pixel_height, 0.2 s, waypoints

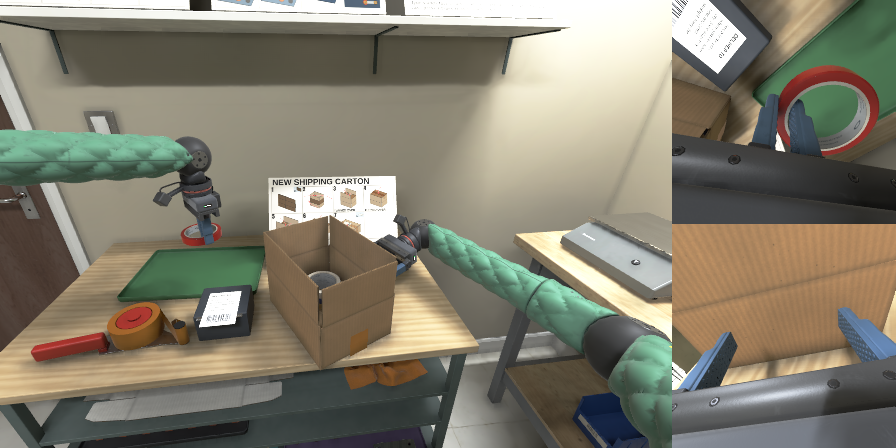R 96 475 703, -81 20 -55, -56 0 83, 108. L -328 377 690, 0 100 1, -65 -1 76, 13. Base. Camera 573, 0 44 90, 100 0 0

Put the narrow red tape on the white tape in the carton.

R370266098 L224228224500502500494 B500500500
